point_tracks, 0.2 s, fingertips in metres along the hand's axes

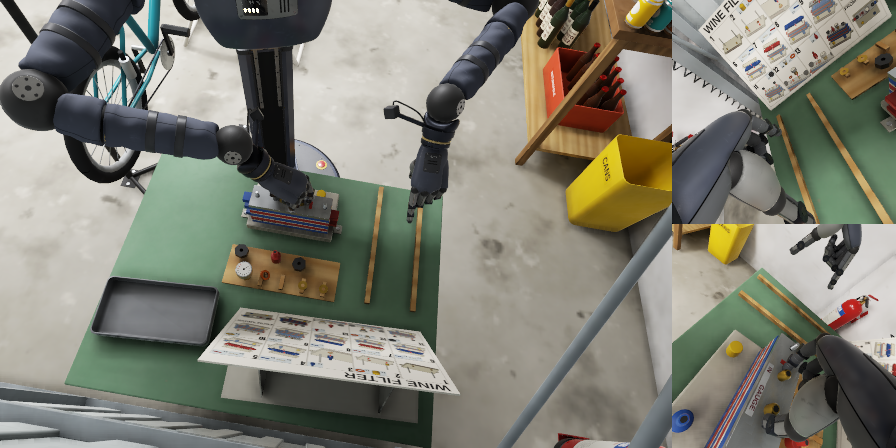R -101 -59 943, -8 44 90, 99 16 1, 37, tips 15 11 125, 15 81 126, 6 45 63, -10 42 56, -22 42 51. L 172 -62 929, -8 44 90, 12 -89 44, 70, tips 15 12 123, 16 -103 125, 6 -44 74, -10 -40 66, -21 -39 59. Camera 1751, 8 -43 -90
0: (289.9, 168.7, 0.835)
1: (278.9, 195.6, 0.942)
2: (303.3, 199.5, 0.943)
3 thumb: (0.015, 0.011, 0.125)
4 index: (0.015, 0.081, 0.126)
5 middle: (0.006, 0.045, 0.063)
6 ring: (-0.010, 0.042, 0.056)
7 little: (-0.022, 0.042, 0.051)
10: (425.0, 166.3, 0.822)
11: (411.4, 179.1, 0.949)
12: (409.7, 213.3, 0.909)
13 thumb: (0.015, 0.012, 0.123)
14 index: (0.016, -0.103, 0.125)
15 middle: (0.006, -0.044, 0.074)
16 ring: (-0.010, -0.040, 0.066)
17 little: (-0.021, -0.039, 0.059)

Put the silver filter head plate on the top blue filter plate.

0: (289.2, 166.4, 0.828)
1: (277.8, 193.8, 0.935)
2: (303.0, 197.8, 0.935)
3 thumb: (0.015, 0.009, 0.125)
4 index: (0.015, 0.083, 0.126)
6 ring: (-0.011, 0.042, 0.056)
10: (416.5, 169.6, 0.805)
11: (402.3, 185.1, 0.929)
12: (403.3, 213.9, 0.897)
13 thumb: (0.015, 0.000, 0.125)
14 index: (0.016, -0.091, 0.125)
15 middle: (0.006, -0.043, 0.074)
16 ring: (-0.010, -0.040, 0.065)
17 little: (-0.021, -0.040, 0.059)
